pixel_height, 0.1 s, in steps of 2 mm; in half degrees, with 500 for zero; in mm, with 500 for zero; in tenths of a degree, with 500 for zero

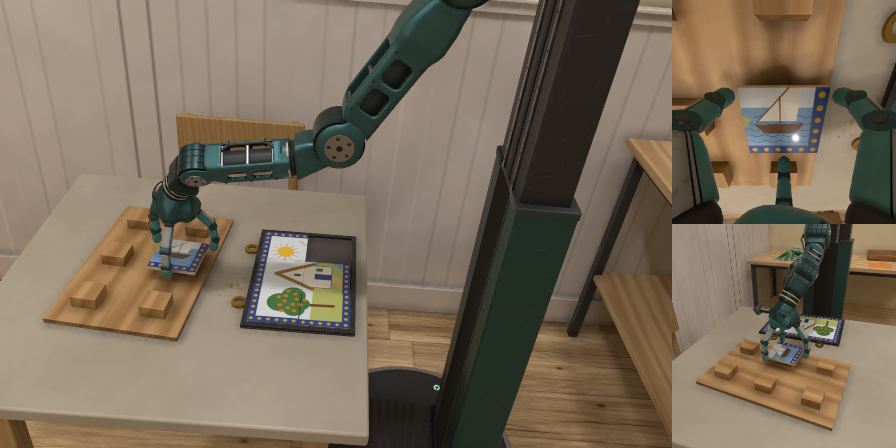R -271 797 1035, 0 100 0, 80 0 -61, 124, tips 0 -71 152, 61 35 153, -61 35 152. Base. Camera 1599, 4 56 83, 100 -7 0

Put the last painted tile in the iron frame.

R179251400500500500498t500503500i499499499m502499500 B500500500
